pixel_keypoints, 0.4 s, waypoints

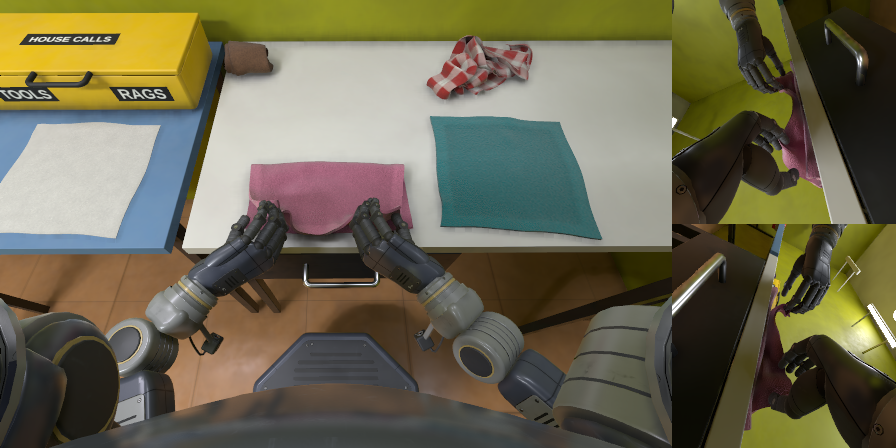R 75 -11 507, -4 -78 63, -96 -15 -24, 39, tips 15 20 124, 21 73 125, 4 74 125, -13 74 121, -27 75 109. L -127 -7 505, 3 -77 63, -97 13 21, 38, tips 15 -20 124, 21 -74 125, 4 -72 125, -12 -74 121, -28 -75 109. Base. Head 0 62. Camera 1270, 0 -47 -88

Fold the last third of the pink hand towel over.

R567590468568500485538492489t500500500i500500500m499500499r500500500l500500500 L385592470389502489424494488t499500500i499502500m501499500r499501501l500500500 B500500501 E500500
